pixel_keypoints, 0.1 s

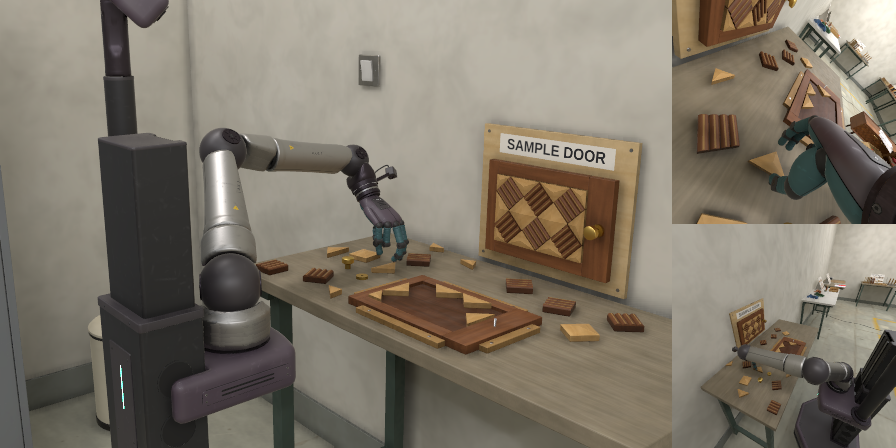R 124 68 1808, 0 97 26, 63 20 -75, 44, tips 15 17 124, 23 77 125, 6 77 125, -10 40 66, -22 39 59. Base. Camera 1377, 0 -97 -26

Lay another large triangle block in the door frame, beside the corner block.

R552479502543548501559556504t501505500i500497500m500497500r500500500l500500500
